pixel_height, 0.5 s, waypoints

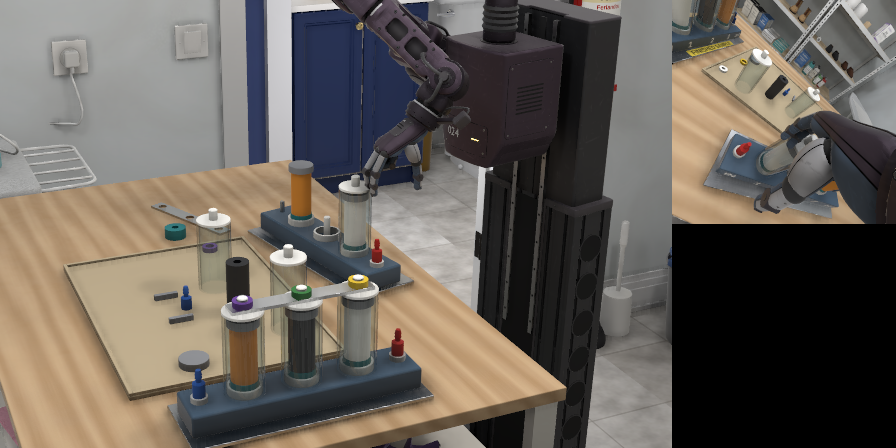R 107 675 1803, 0 100 1, -95 0 -33, 67, tips 13 -2 105, 20 80 105, 6 75 105, -8 34 55, -18 33 50. Base. Camera 847, 0 38 92, 100 -1 0

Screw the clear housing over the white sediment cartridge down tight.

R367188168500488500506t500500500i500500500m500511500r500500500l500500499 B500500500
